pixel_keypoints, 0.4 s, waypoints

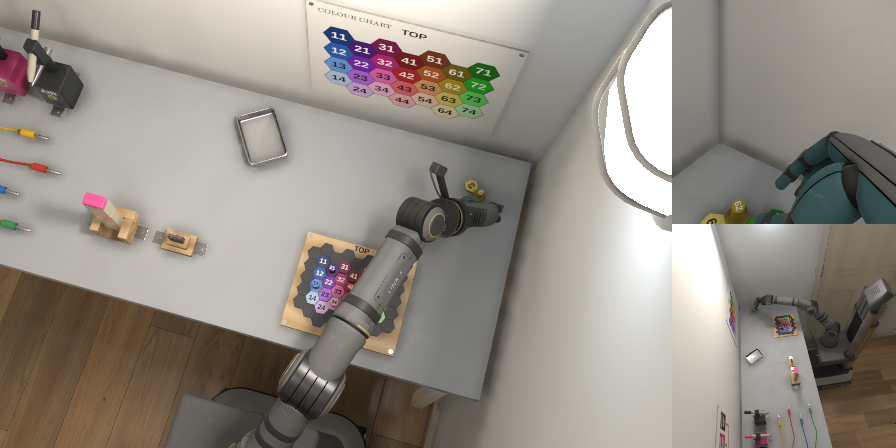R 267 -39 1359, 14 -24 96, 97 24 -8, 16, tips 13 20 104, 13 59 105, 6 37 62. Base. Camera 2144, 0 -30 -95

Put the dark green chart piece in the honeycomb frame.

R647483519631456517653464517t500500500i500500500m500500500 B500500500
